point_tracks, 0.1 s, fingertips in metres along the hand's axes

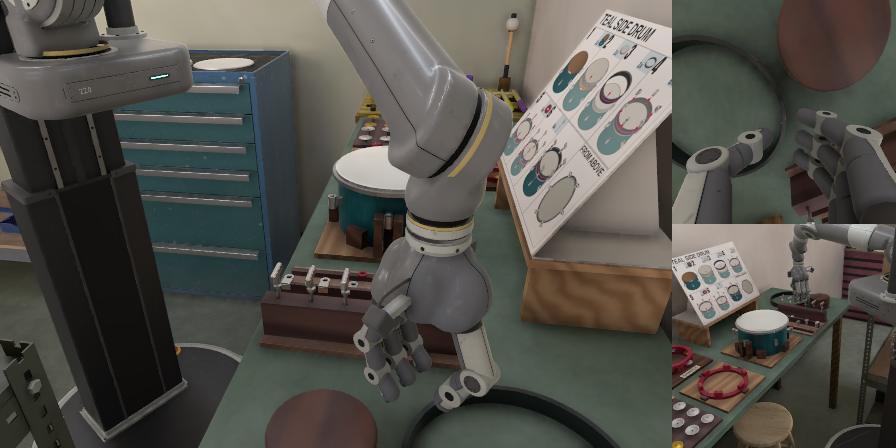R 98 170 537, 2 88 47, -72 -31 62, 27, tips 0 -26 176, 30 24 178, 0 24 178, -30 24 178. Base. Camera 468, -2 -88 -47
0: (432.4, 288.6, 0.481)
1: (443.2, 390.5, 0.522)
2: (407.0, 368.5, 0.551)
3 thumb: (0.000, -0.026, 0.176)
4 index: (0.030, 0.024, 0.178)
5 middle: (0.000, 0.024, 0.178)
6 ring: (-0.030, 0.024, 0.178)
base: (0.000, 0.000, 0.000)

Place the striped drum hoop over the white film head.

0: (432.2, 290.4, 0.482)
1: (443.4, 392.1, 0.523)
2: (406.8, 369.8, 0.553)
3 thumb: (0.000, -0.027, 0.176)
